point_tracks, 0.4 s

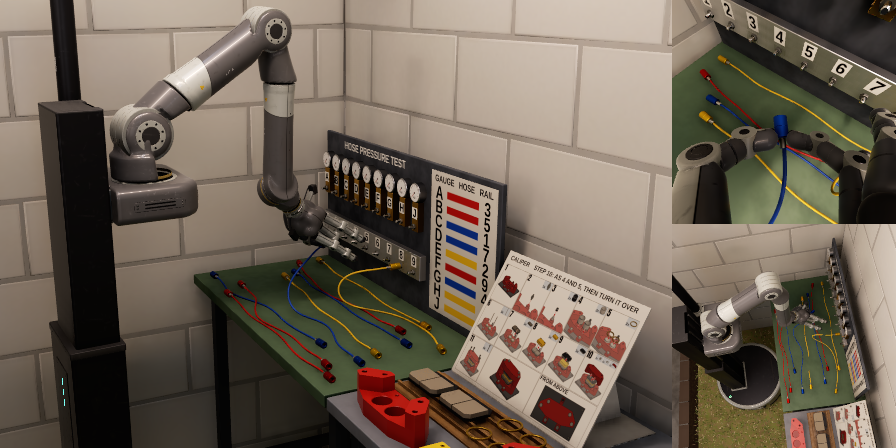R -34 55 2437, 41 54 73, 84 9 -54, 9, tips 0 -19 159, 30 110 169, 0 13 161, -30 109 168. Base. Camera 830, -1 -97 -26
0: (303.6, 219.6, 2.349)
1: (318.3, 242.5, 2.445)
2: (327.0, 243.6, 2.429)
3: (0.000, -0.019, 0.159)
4: (0.030, 0.110, 0.169)
5: (0.000, 0.013, 0.161)
6: (-0.030, 0.109, 0.168)
base: (0.000, 0.000, 0.000)

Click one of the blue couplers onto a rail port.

0: (317.0, 221.1, 2.337)
1: (339.2, 245.6, 2.417)
2: (344.0, 247.0, 2.402)
3: (0.000, -0.007, 0.151)
4: (0.030, 0.107, 0.170)
5: (0.000, -0.006, 0.149)
6: (-0.030, 0.107, 0.170)
